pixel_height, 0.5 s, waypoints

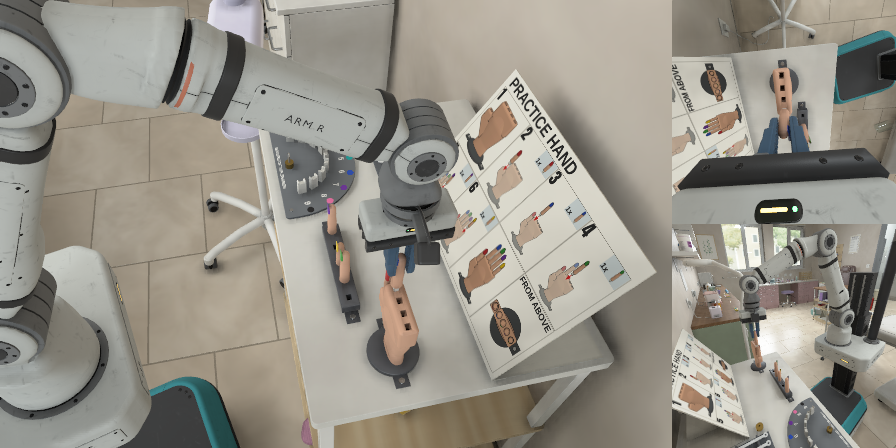R 91 609 416, 2 100 0, -98 2 -21, 15. Camera 817, 1 78 62, 100 -1 0

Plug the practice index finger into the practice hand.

R398272188500500500485
